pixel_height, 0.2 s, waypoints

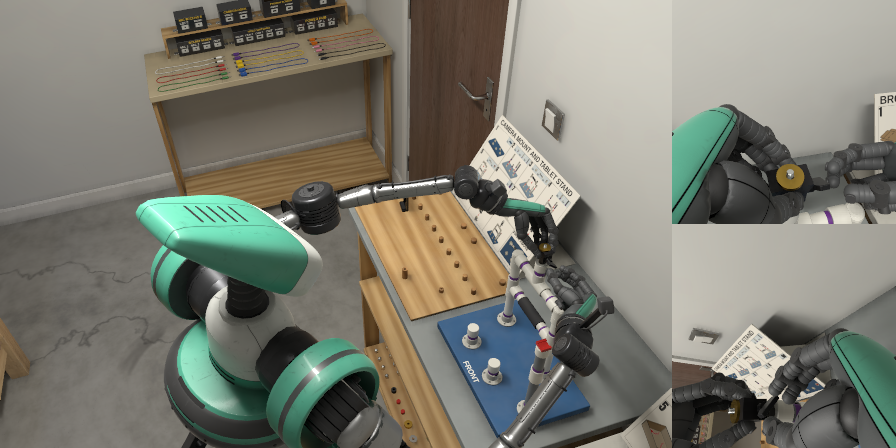R 394 953 882, -34 -5 94, 85 42 32, 18, tips 15 30 124, 23 63 125, 7 63 125, -10 41 66, -22 39 60. L 379 939 941, 31 76 -57, -93 11 -35, 15, tips 14 -32 124, 20 -62 125, 3 -62 125, -12 -55 121, -28 -57 109. Base. Camera 1298, -5 66 75, 100 7 0

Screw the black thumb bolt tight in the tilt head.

R557273345512501448501t500499500m500500500l500500500 L543249356500500500486t504465484i500522490m501514493r500499500l500500500 B500500500
